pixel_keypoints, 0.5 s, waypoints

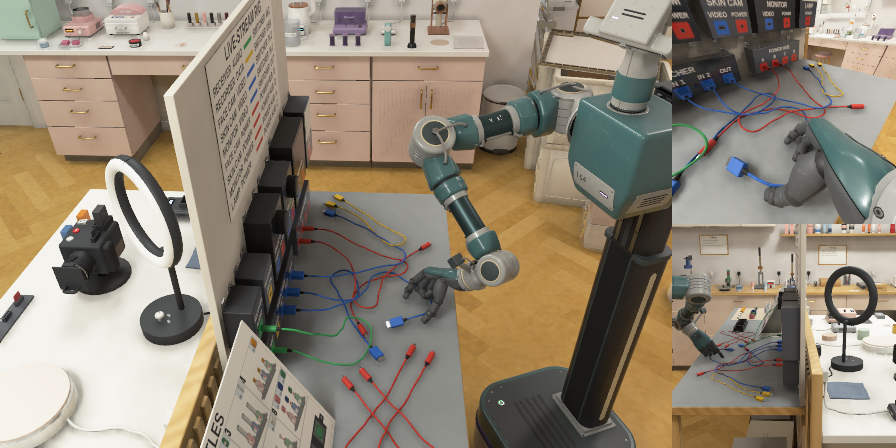R 187 190 1371, -53 80 28, -39 -53 75, 49, tips 15 3 124, 15 90 125, 6 44 74, -10 40 66, -21 39 59. Base. Camera 972, -3 -81 -58

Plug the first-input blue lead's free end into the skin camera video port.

R608559503584631505571606501t500500500i500500500m500500500r500500499l500500500 B500500500
